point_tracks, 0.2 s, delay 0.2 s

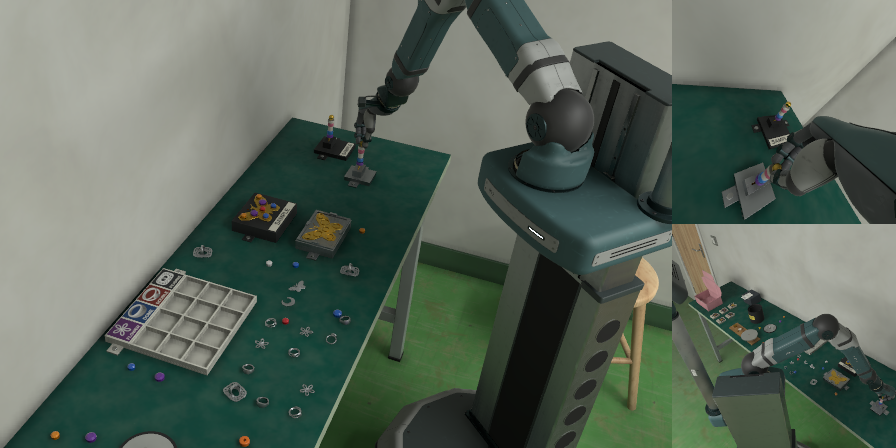R 70 -211 1915, -18 86 48, -28 -51 82, 4, tips 13 36 124, 24 57 125, 7 54 124. Base. Camera 1083, 6 -80 -60
0: (371.8, 96.0, 1.858)
1: (363.8, 142.3, 1.905)
2: (360.9, 138.3, 1.925)
3: (0.013, 0.036, 0.124)
4: (0.024, 0.057, 0.125)
5: (0.007, 0.054, 0.124)
base: (0.000, 0.000, 0.000)

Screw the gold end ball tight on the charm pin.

0: (376.9, 93.3, 1.893)
1: (364.5, 139.4, 1.920)
2: (363.9, 137.6, 1.939)
3: (0.016, 0.050, 0.119)
4: (0.022, 0.050, 0.122)
5: (0.006, 0.049, 0.122)
